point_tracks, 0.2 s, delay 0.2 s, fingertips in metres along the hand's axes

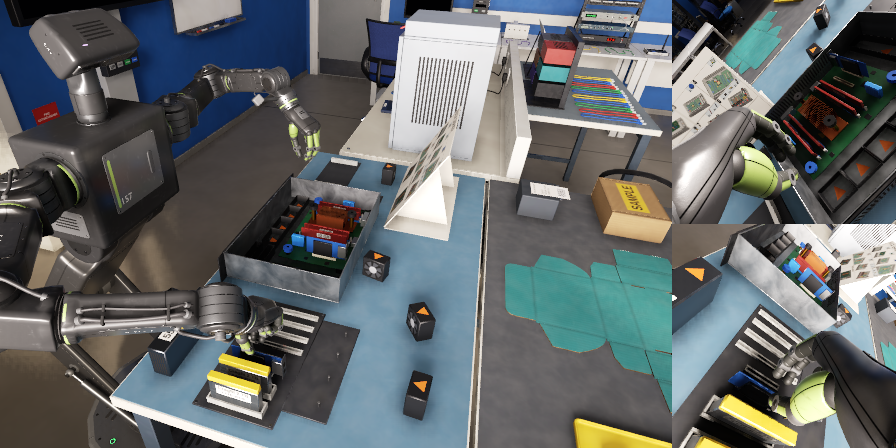R -156 225 837, -2 82 57, 29 -54 79, 17, tips 15 31 125, 23 63 126, 6 63 125, -10 40 66, -22 39 59. L -96 -206 1298, -2 83 55, -84 -32 44, 13, tips 15 -33 125, 24 -61 125, 7 -61 125, -10 -40 66, -22 -39 60. Base. Camera 745, 3 -83 -56
0: (246.9, 294.9, 0.769)
1: (248.6, 348.3, 0.822)
2: (257.2, 333.7, 0.851)
3 thumb: (0.015, 0.031, 0.125)
4 index: (0.023, 0.063, 0.126)
5 middle: (0.006, 0.063, 0.125)
6 ring: (-0.010, 0.040, 0.066)
7 little: (-0.022, 0.039, 0.059)
10: (301.8, 114.2, 1.232)
11: (298.1, 152.2, 1.305)
12: (307.1, 154.9, 1.291)
13 thumb: (0.015, -0.033, 0.125)
14 index: (0.024, -0.061, 0.125)
15 middle: (0.007, -0.061, 0.125)
16 ring: (-0.010, -0.040, 0.066)
17 little: (-0.022, -0.039, 0.060)
base: (0.000, 0.000, 0.000)

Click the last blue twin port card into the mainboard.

0: (247.5, 300.7, 0.776)
1: (249.1, 353.4, 0.830)
2: (257.7, 338.5, 0.859)
7 little: (-0.021, 0.039, 0.059)
13 thumb: (0.014, -0.033, 0.125)
16 ring: (-0.010, -0.041, 0.065)
17 little: (-0.021, -0.039, 0.060)
